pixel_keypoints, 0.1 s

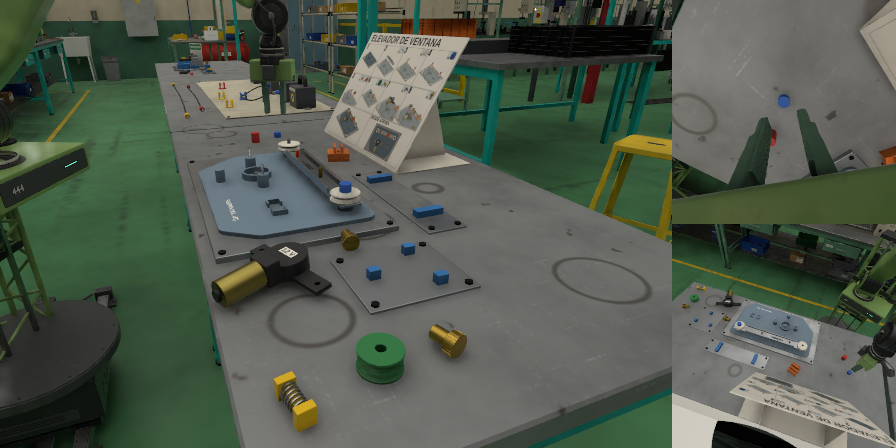R -166 -303 1212, 1 91 42, 99 6 -15, 34. Base. Camera 301, -1 -91 -42

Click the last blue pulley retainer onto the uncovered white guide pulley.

R437280511431347510448347511 B500500500
